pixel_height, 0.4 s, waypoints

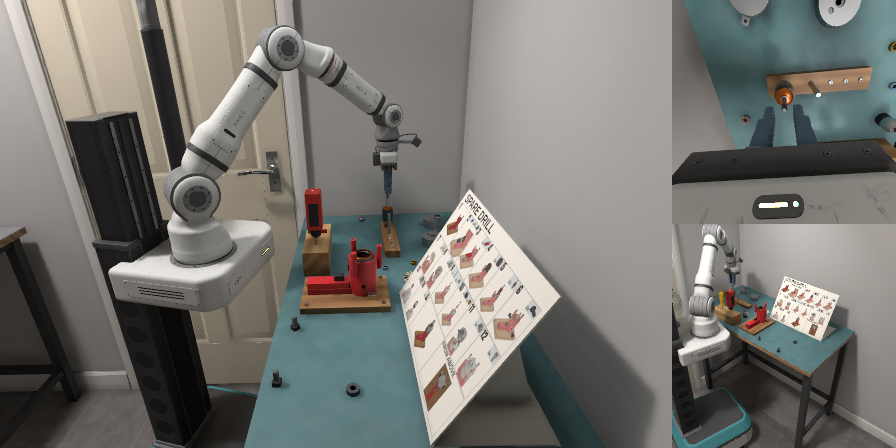R 140 411 1221, 0 100 0, -3 0 -100, 23. Camera 564, -2 39 92, 100 5 0

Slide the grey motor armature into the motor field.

R387198117
